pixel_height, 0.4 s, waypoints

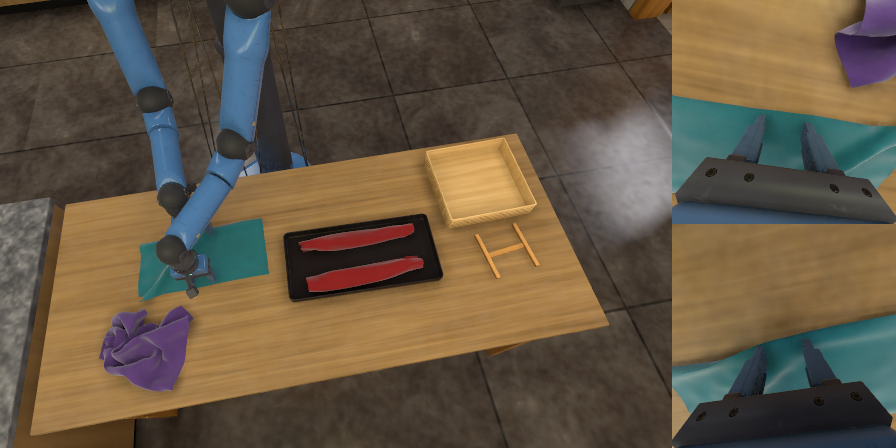R -451 1100 515, 0 100 0, 98 0 17, 50. L -424 1100 363, 0 100 0, -98 0 -17, 50. Base. Camera 1121, -2 90 44, 100 2 0

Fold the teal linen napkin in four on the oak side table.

R201233012500500500500 L202278011500500500500 B500500500
